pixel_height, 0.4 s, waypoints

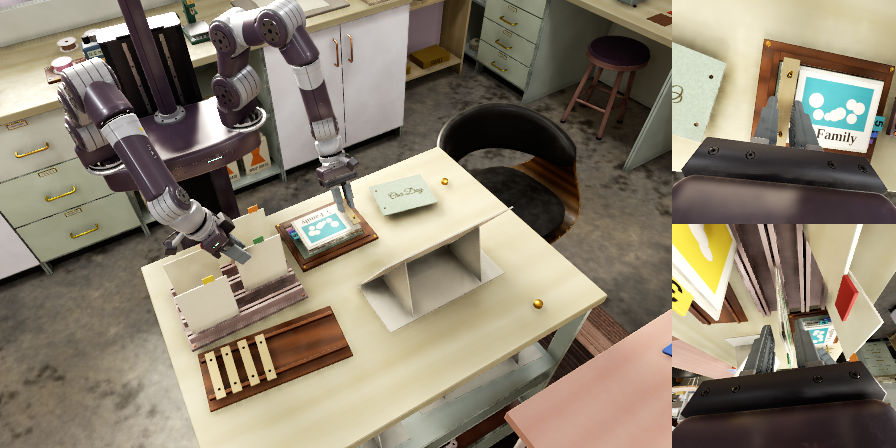R -266 848 713, 42 89 17, -47 5 88, 28. L -26 947 950, 20 90 -38, -88 0 -47, 19. Base. Camera 1011, -4 73 68, 100 6 0

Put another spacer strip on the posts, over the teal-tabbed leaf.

R240254152 L345207054500500500481 B500500500
